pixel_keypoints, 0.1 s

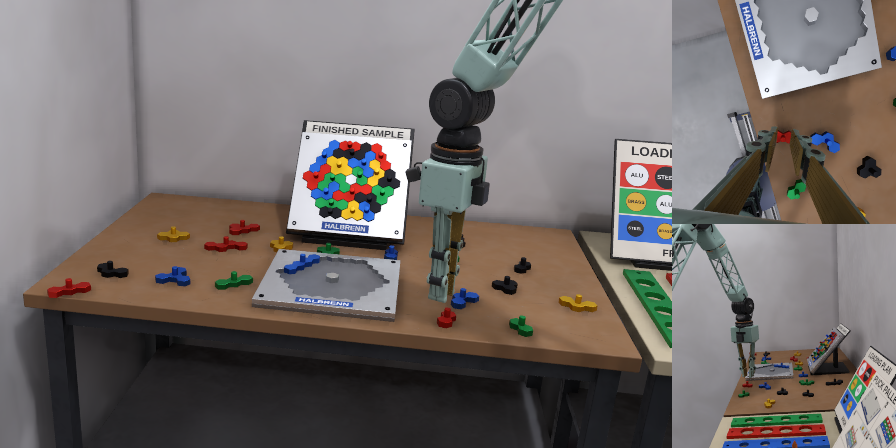R 196 113 1313, -5 94 34, 49 -27 83, 26. Base. Camera 609, 5 -94 -34

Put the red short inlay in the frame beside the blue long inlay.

R614510501603608501612594501 B500500500
